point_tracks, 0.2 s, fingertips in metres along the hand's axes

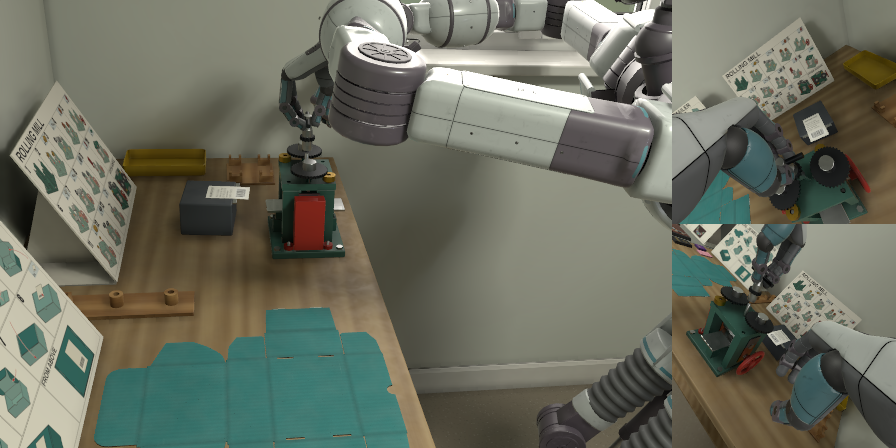R 7 -245 1667, -17 91 39, -82 9 -56, 37, tips 21 29 153, 33 87 154, 9 86 154. L -56 -210 1446, 0 88 47, 99 -8 15, 4, tips 21 -44 153, 34 -66 154, 8 -70 154. Base. Camera 758, 5 -88 -47
0: (347.0, 64.8, 1.621)
1: (348.0, 116.4, 1.683)
2: (327.6, 116.6, 1.651)
3 thumb: (0.021, 0.029, 0.153)
4 index: (0.033, 0.087, 0.154)
5 middle: (0.009, 0.086, 0.154)
10: (305.8, 57.9, 1.389)
11: (312.7, 117.1, 1.448)
12: (300.8, 117.8, 1.444)
13 thumb: (0.021, -0.044, 0.153)
14 index: (0.034, -0.066, 0.154)
15 middle: (0.008, -0.070, 0.154)
base: (0.000, 0.000, 0.000)

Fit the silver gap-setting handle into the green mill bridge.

4 index: (0.034, 0.087, 0.154)
10: (307.1, 58.6, 1.393)
11: (312.2, 117.9, 1.450)
12: (302.4, 118.5, 1.446)
13 thumb: (0.025, -0.074, 0.140)
14 index: (0.030, -0.051, 0.148)
15 middle: (0.007, -0.055, 0.146)
